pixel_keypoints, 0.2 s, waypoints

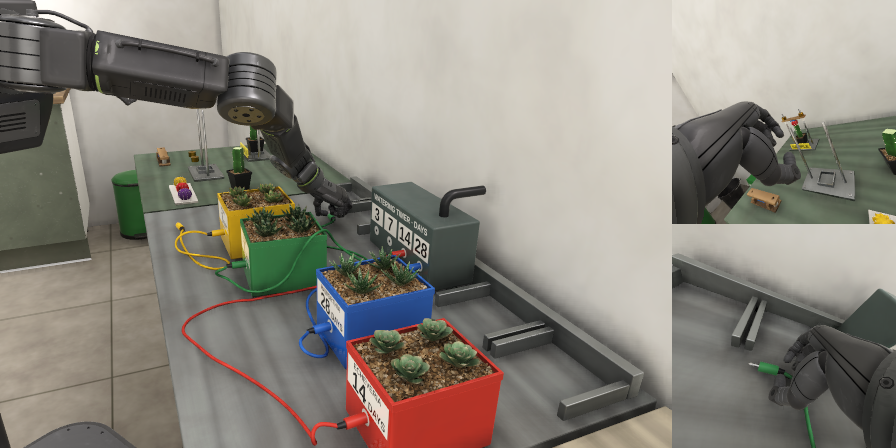R -9 -18 1252, -3 77 64, 100 -3 9, 10, tips 14 23 90, 14 56 91, 5 37 62, -8 34 55, -18 33 50. L -538 -347 1423, 58 63 52, -40 77 -49, 14, tips 14 -20 91, 14 -58 91, 5 -37 63, -8 -34 56, -18 -32 50. Base. Camera 1300, 1 -92 -38

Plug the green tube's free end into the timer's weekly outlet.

R499426497488487497504486501t500499500i499500500m500500500l500500500 L270259500300318499309303502t500501500i500499500m500500499r500500500l499500500 B500500500
